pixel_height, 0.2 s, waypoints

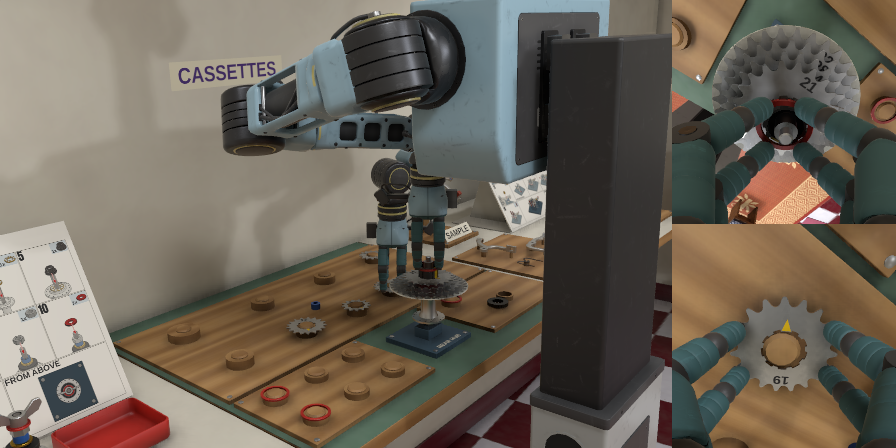R 101 499 1360, 0 100 0, -12 0 -99, 52, tips 19 -33 131, 19 34 131, -19 34 131, -19 -34 131. L 147 383 1143, 0 100 -1, 13 1 99, 14, tips 19 15 130, 19 -15 131, -19 -15 131, -19 15 131. Base. Camera 530, -1 27 96, 100 4 0

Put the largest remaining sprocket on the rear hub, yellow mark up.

R392279030500500500485t500509499i500485497m500486497r500515497 L427259145500500500486t499492497i500513494m500514494r500488495 B500500500
